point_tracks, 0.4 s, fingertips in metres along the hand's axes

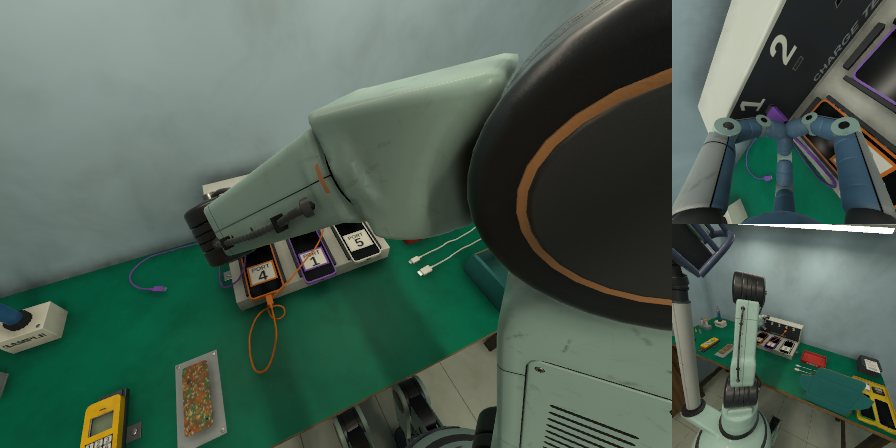R -201 0 582, -26 -2 97, 32 94 11, 0, tips 0 -5 131, 8 6 133, -7 5 133. Base. Camera 558, 0 -67 -74
0: (235.3, 224.8, 0.466)
1: (239.0, 218.7, 0.581)
2: (242.4, 227.5, 0.583)
3 thumb: (0.000, -0.005, 0.131)
4 index: (0.008, 0.006, 0.133)
5 middle: (-0.007, 0.005, 0.133)
base: (0.000, 0.000, 0.000)

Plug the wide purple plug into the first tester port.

0: (235.0, 220.5, 0.475)
1: (238.7, 215.1, 0.589)
2: (242.0, 223.8, 0.592)
3 thumb: (0.000, 0.000, 0.128)
4 index: (-0.002, -0.001, 0.125)
5 middle: (0.003, -0.002, 0.125)
